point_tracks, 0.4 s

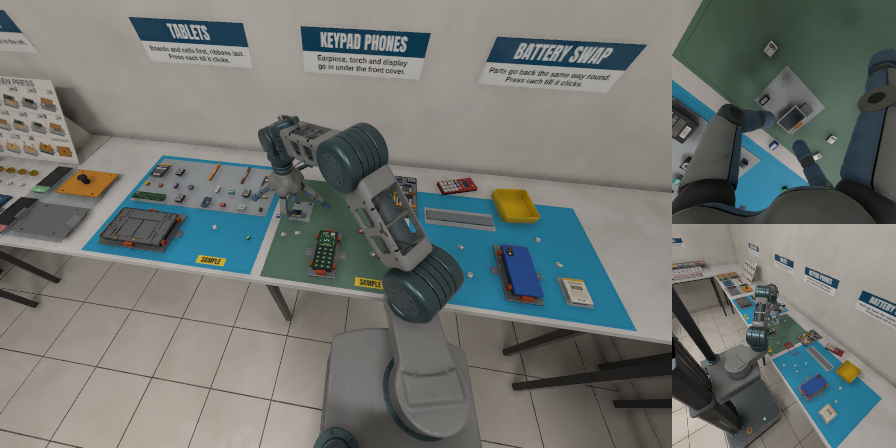R -151 -63 849, 0 59 81, -14 80 -58, 42, tips 0 -30 157, 123 0 138, 0 31 158, -124 0 138. Base. Camera 693, 0 -59 -81
0: (284.6, 178.1, 0.752)
1: (292.5, 197.5, 0.867)
2: (288.0, 211.3, 0.831)
3: (0.000, -0.030, 0.157)
4: (0.123, 0.000, 0.138)
5: (0.000, 0.031, 0.158)
6: (-0.124, 0.000, 0.138)
base: (0.000, 0.000, 0.000)

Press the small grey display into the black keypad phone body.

0: (286.8, 180.3, 0.755)
1: (293.7, 201.4, 0.864)
2: (290.7, 210.9, 0.839)
3: (0.000, -0.021, 0.154)
4: (0.117, 0.000, 0.144)
5: (0.000, 0.016, 0.153)
6: (-0.117, 0.000, 0.144)
base: (0.000, 0.000, -0.001)
